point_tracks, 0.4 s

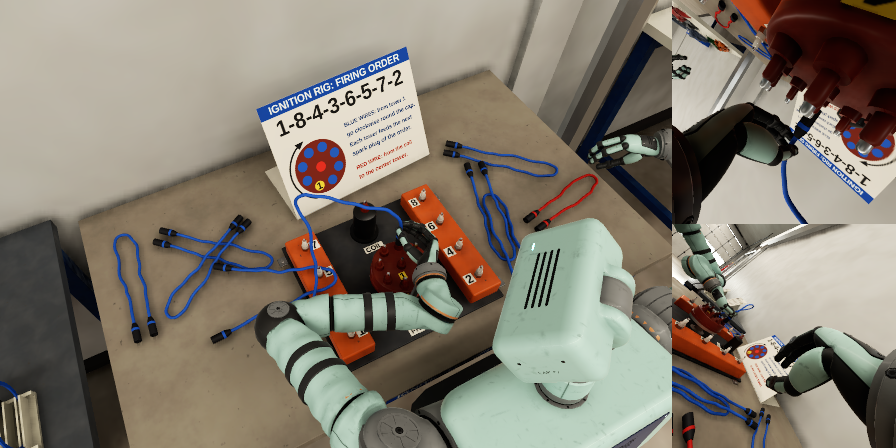R 573 -136 1089, -67 35 65, -74 -40 -54, 22, tips 13 22 105, 20 57 106, 5 57 105. L 140 11 1043, -66 -64 40, -74 43 -52, 3, tips 14 -33 104, 20 -50 105, 5 -47 104. Base. Camera 1052, -3 -56 -83
0: (656.4, 135.0, 1.011)
1: (601.0, 165.2, 1.101)
2: (592.2, 156.2, 1.078)
3: (0.013, 0.022, 0.105)
4: (0.020, 0.057, 0.106)
5: (0.005, 0.057, 0.105)
10: (444.2, 266.9, 0.995)
11: (398.0, 230.5, 1.037)
12: (405.2, 225.8, 1.048)
13: (0.014, -0.033, 0.104)
14: (0.020, -0.050, 0.105)
15: (0.005, -0.047, 0.104)
base: (0.000, 0.000, 0.000)

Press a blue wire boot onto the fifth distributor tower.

0: (656.4, 135.0, 1.011)
1: (601.0, 165.2, 1.100)
2: (592.2, 156.1, 1.078)
4: (0.020, 0.056, 0.106)
10: (443.3, 269.8, 1.005)
11: (398.0, 233.4, 1.047)
12: (404.3, 229.3, 1.058)
13: (0.014, -0.048, 0.097)
14: (0.019, -0.041, 0.102)
15: (0.005, -0.041, 0.101)
